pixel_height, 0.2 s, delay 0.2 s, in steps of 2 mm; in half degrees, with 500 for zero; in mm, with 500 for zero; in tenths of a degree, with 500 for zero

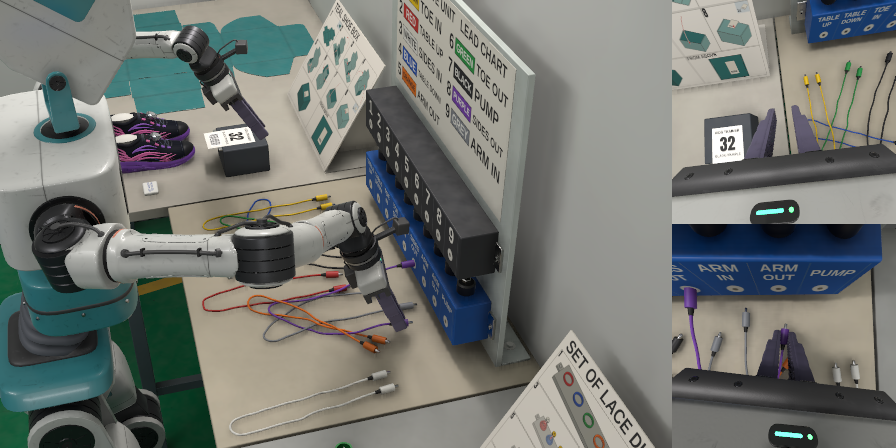R 94 1159 1294, 38 93 4, 9 0 -100, 13. L -192 1026 1792, 48 86 13, 27 0 -96, 27. Base. Camera 2047, -1 58 81, 100 2 0

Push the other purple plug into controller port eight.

R385285488500494500487 L259128510 B500500500
